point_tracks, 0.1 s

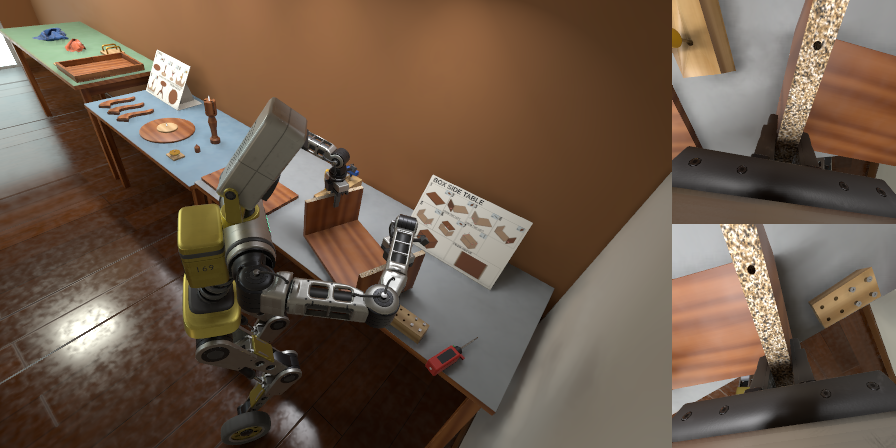R 186 160 1166, -10 74 67, 48 62 -62, 18. L -6 -88 1416, -10 74 67, 48 62 -62, 18. Base. Camera 1780, 9 -74 -66
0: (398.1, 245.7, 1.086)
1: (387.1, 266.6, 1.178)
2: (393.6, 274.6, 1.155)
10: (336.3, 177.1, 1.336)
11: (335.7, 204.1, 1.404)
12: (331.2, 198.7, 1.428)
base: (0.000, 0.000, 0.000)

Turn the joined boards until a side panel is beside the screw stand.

0: (403.9, 243.3, 1.090)
1: (393.9, 266.3, 1.175)
2: (397.9, 270.2, 1.164)
10: (329.2, 179.0, 1.315)
11: (328.2, 205.1, 1.389)
12: (325.3, 202.4, 1.400)
